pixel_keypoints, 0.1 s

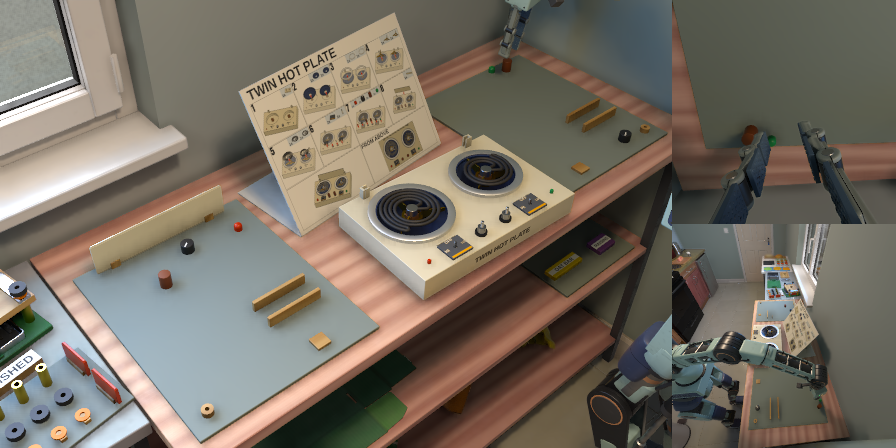R 421 -433 1925, -11 68 72, -61 53 -59, 37. Base. Camera 1085, -1 -75 -67

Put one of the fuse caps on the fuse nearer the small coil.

R687157518678214517668228518 B500500500
